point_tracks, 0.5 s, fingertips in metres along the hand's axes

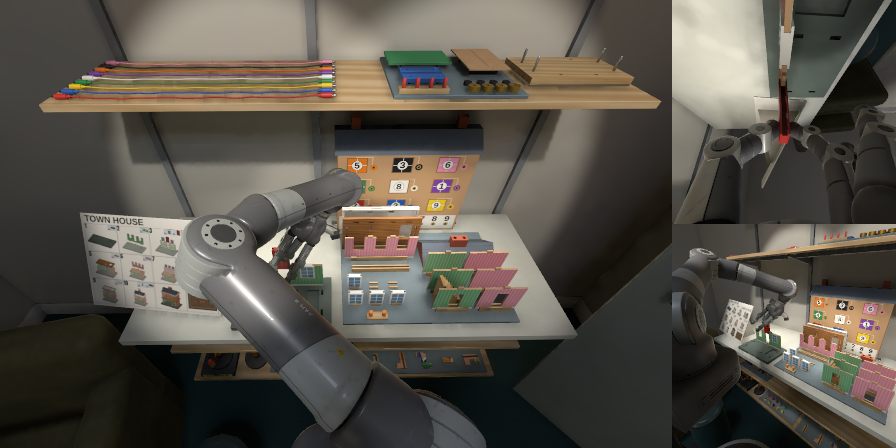R -157 78 922, -62 61 49, 3 65 -76, 5, tips 0 -16 175, 30 99 175, 0 13 177, -30 94 177. Base. Camera 890, 0 -72 -70
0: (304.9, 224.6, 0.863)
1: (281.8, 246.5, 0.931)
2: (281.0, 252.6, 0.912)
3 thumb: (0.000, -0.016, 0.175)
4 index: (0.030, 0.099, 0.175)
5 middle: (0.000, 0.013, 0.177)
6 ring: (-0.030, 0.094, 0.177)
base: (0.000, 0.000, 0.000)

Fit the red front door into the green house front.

0: (304.8, 232.9, 0.886)
1: (283.1, 254.7, 0.953)
2: (282.4, 259.6, 0.938)
3 thumb: (0.000, 0.005, 0.165)
5 middle: (0.000, -0.020, 0.159)
